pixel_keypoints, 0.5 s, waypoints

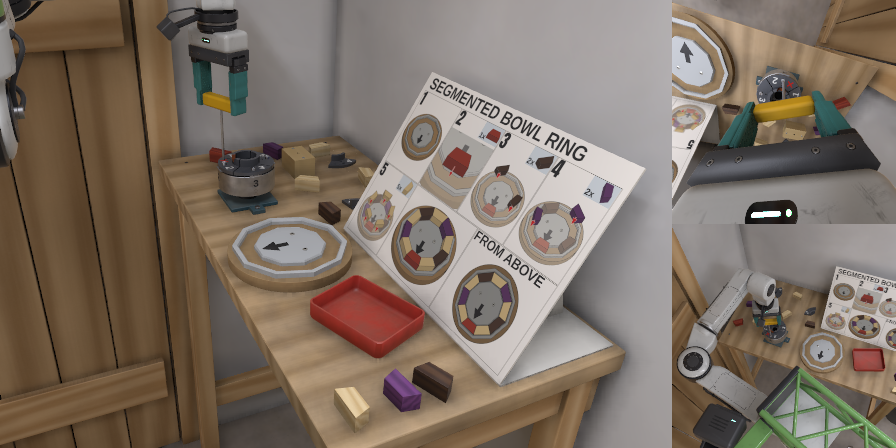R -198 -210 1070, -4 88 48, -78 -32 54, 75. Base. Camera 527, 4 -88 -48

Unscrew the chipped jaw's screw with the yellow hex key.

R382211498376329488395307509
